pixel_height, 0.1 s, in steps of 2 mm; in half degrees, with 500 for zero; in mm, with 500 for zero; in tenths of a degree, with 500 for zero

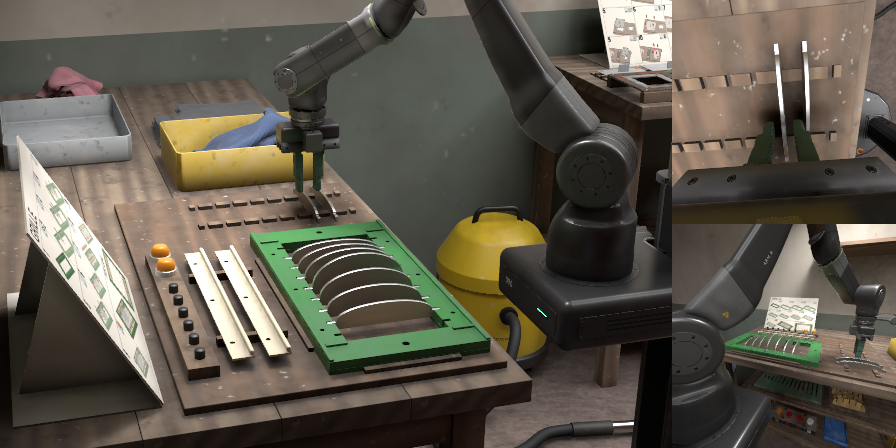R -50 702 2008, 0 100 1, 96 0 29, 23. Base. Camera 1625, 0 36 93, 100 0 0

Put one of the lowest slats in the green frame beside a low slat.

R307185460 B500500500
